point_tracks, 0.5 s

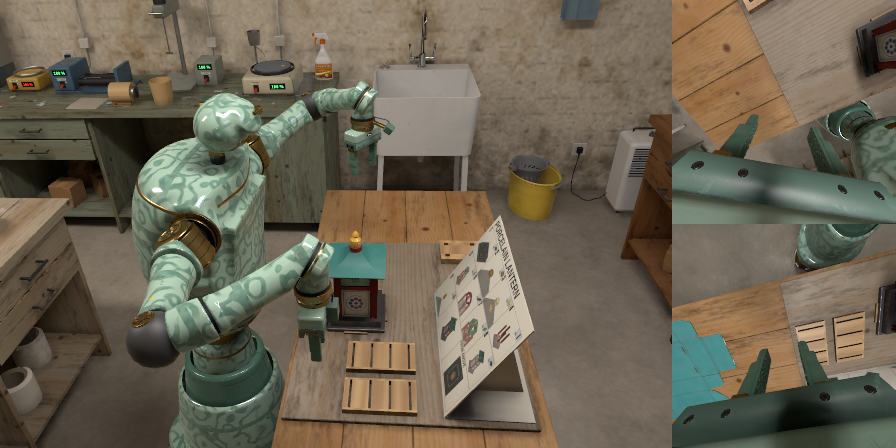R -36 239 1085, 5 85 53, 9 -53 84, 39. L 82 -172 1648, 4 85 52, -69 40 -60, 69. Base. Camera 1839, -4 -85 -53
0: (312.7, 297.6, 1.022)
1: (315.0, 356.2, 1.060)
2: (318.6, 334.6, 1.110)
10: (361.8, 127.1, 1.585)
11: (352.4, 170.2, 1.622)
12: (372.2, 160.1, 1.675)
base: (0.000, 0.000, 0.000)

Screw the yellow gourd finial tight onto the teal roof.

0: (312.7, 297.7, 1.022)
1: (315.1, 356.3, 1.060)
2: (318.6, 334.7, 1.110)
10: (362.9, 119.7, 1.645)
11: (356.1, 162.0, 1.678)
12: (370.8, 151.0, 1.739)
